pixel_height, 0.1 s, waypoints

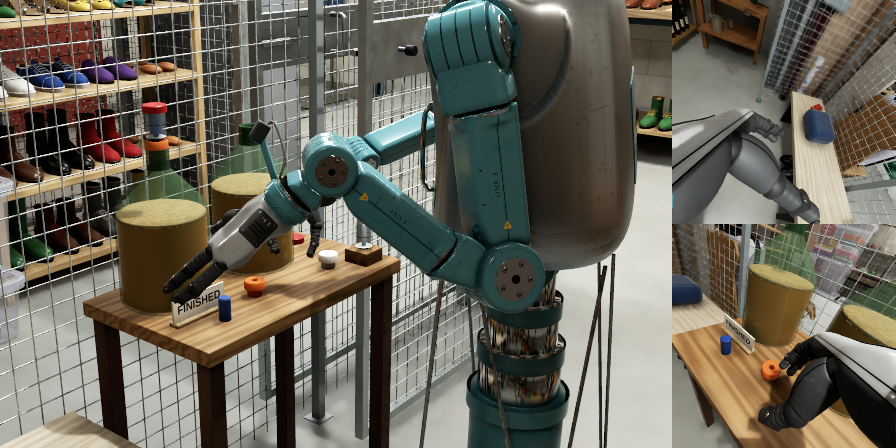R -86 607 1645, -13 92 -38, -95 -1 32, 60, tips 15 9 124, 21 85 126, 4 84 125. L -183 413 1082, -64 53 56, 39 -41 82, 96, tips 15 12 123, 21 -106 124, 4 -106 125. Base. Camera 705, 0 32 95, 100 0 0

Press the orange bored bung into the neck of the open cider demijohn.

R288248097495525505499t500500500i500500500m500500500 L195258292 B500500500
